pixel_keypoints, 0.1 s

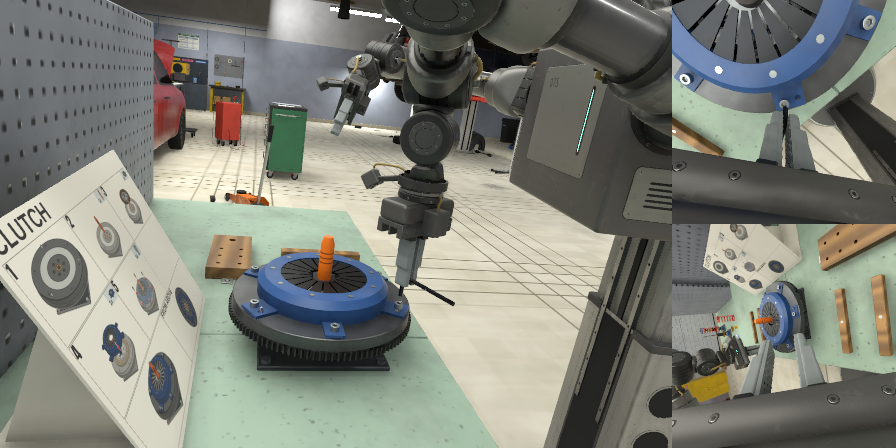R 5 -225 1043, -31 75 -58, -24 53 81, 24. L 105 79 690, -12 95 29, 76 -10 65, 5. Base. Camera 406, 12 -95 -29

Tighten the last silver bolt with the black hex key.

R516305499 L582462499573576497564579502 B500500500
